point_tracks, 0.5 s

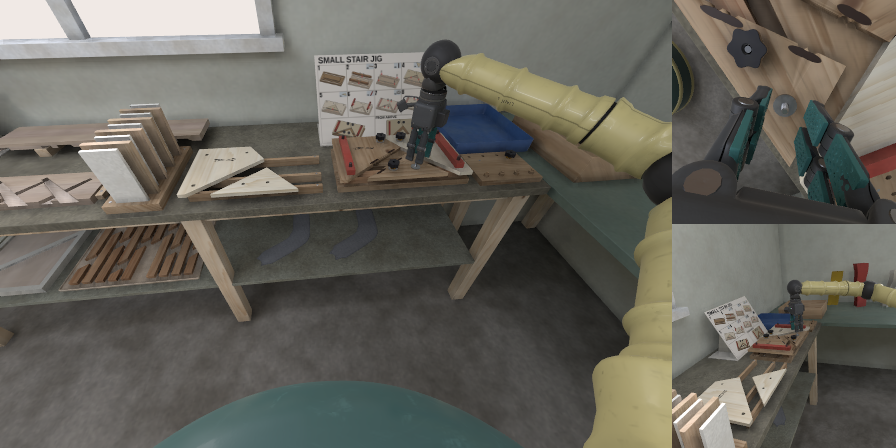R 241 -207 776, 1 71 71, 63 -55 55, 36. Base. Head -2 45. Camera 493, 0 -71 -71
0: (427.9, 110.0, 0.691)
1: (413.5, 155.6, 0.760)
2: (422.3, 147.8, 0.791)
base: (0.000, 0.000, 0.000)
head: (-0.041, 0.784)

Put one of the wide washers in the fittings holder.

0: (426.3, 116.6, 0.703)
1: (412.3, 160.8, 0.773)
2: (421.0, 152.9, 0.803)
